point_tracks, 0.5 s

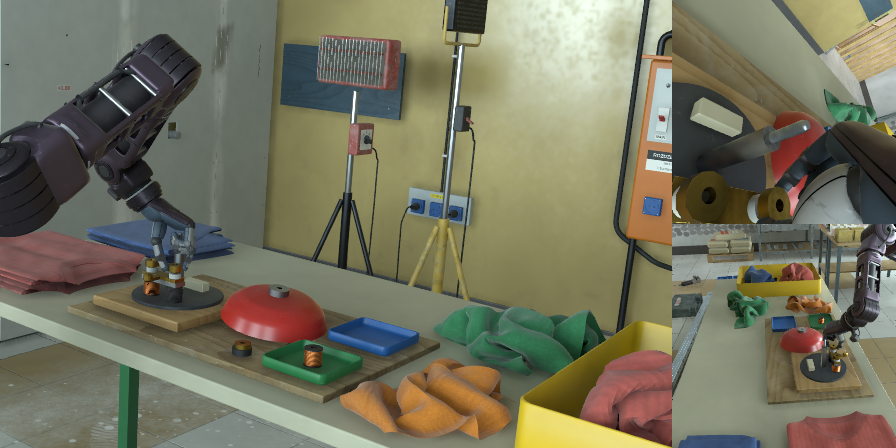R -278 70 1552, 3 100 -4, 92 -1 39, 11, tips 13 23 104, 13 56 105, 6 37 62, -8 34 55, -18 33 49. Base. Camera 505, 7 -98 -20
0: (172.8, 194.4, 1.557)
1: (165.3, 263.9, 1.546)
2: (183.1, 263.4, 1.558)
3: (0.013, 0.023, 0.104)
4: (0.013, 0.056, 0.105)
5: (0.006, 0.037, 0.062)
6: (-0.008, 0.034, 0.055)
7: (-0.018, 0.033, 0.049)
base: (0.000, 0.000, 0.000)

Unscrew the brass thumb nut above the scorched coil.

0: (158.2, 196.5, 1.529)
1: (172.5, 265.3, 1.541)
2: (175.0, 262.5, 1.561)
3: (0.014, 0.037, 0.100)
4: (0.015, 0.040, 0.101)
5: (0.006, 0.037, 0.057)
6: (-0.009, 0.034, 0.051)
7: (-0.017, 0.033, 0.046)
